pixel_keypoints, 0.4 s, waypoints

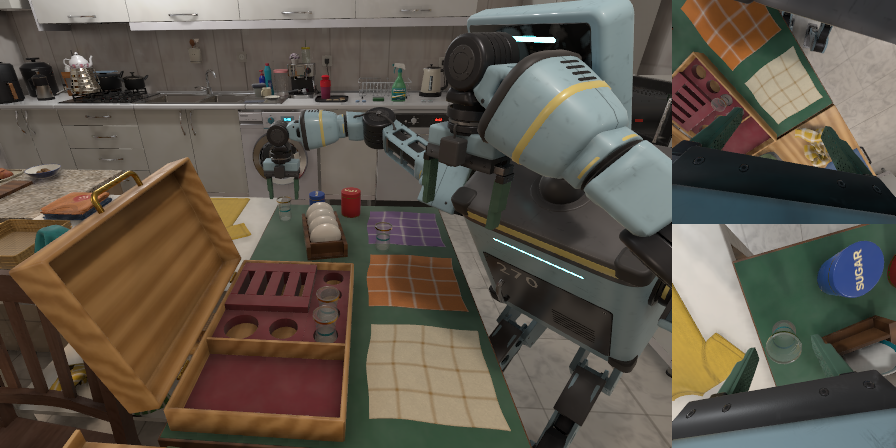R -174 -97 1256, 1 89 46, 100 3 -7, 74. L 192 -27 585, 1 89 46, 59 37 -72, 110. Base. Camera 1386, -1 -89 -46

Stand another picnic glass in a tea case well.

R446418513 L632358500 B500500500
